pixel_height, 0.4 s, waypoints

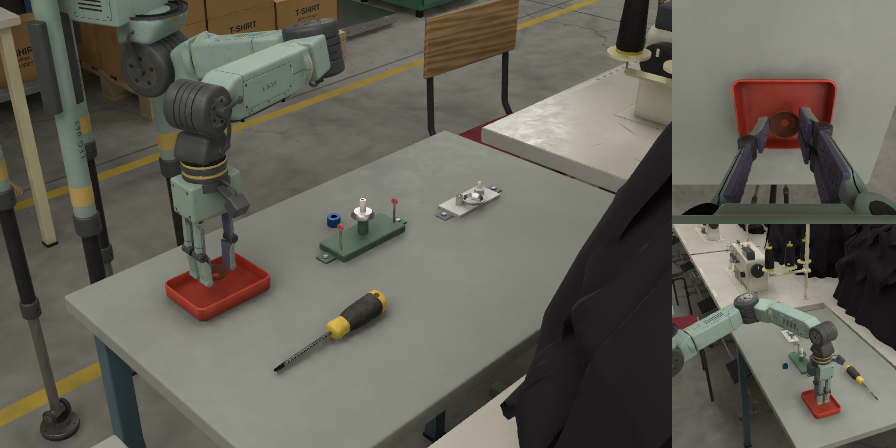R -192 676 1054, 0 100 0, -74 0 -67, 37. Base. Camera 725, -1 50 86, 100 2 0

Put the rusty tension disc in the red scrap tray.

R216277024500500500494 B500500500
